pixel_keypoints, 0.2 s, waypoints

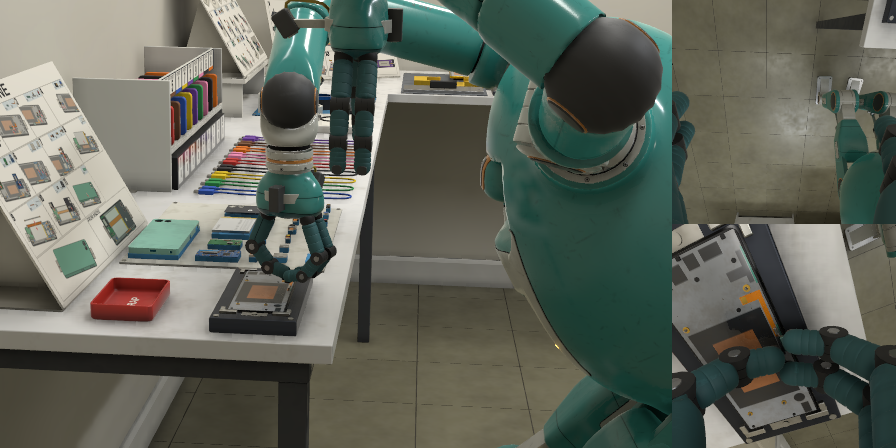R -60 73 1454, -1 97 26, 92 11 -39, 0, tips 0 -8 130, 12 8 131, -12 4 130. L 19 -80 1106, -2 96 26, 9 -26 96, 126, tips 0 75 145, 12 -74 147, -12 -74 147. Base. Camera 1251, 2 -96 -26

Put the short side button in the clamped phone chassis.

R453452502445584502461587501t500502499i500497499m500500500 B500500500
